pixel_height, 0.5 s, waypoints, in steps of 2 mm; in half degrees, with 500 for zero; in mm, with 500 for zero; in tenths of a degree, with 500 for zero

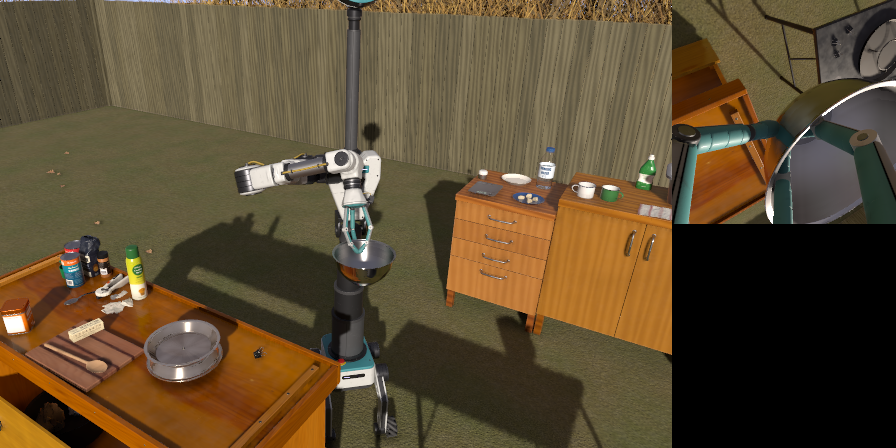R 81 802 1506, 10 87 -49, 17 -50 -85, 0, tips 0 -11 197, 4 2 199, -2 0 199. Base. Camera 2081, 0 42 91, 100 -1 0

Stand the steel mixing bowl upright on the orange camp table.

R356249640499500500548t500524490i466482480m543487475 B544361325
